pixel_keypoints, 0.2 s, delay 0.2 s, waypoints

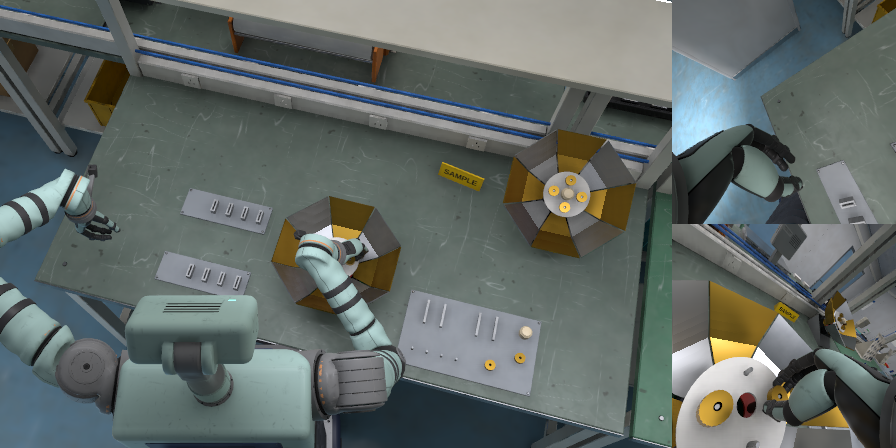R 33 84 1726, 0 41 91, 88 -44 20, 18, tips 15 23 105, 20 53 105, 5 55 106. L -521 17 1648, 61 34 72, 79 -38 -48, 16, tips 13 -25 105, 20 -54 105, 6 -54 106. Base. Camera 1718, -1 -41 -91

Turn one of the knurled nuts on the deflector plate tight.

R513523500505557500521545500t498497500i500503500m500501499 L231483500280505501272513499t499500500i500501500m500500500 B500500500
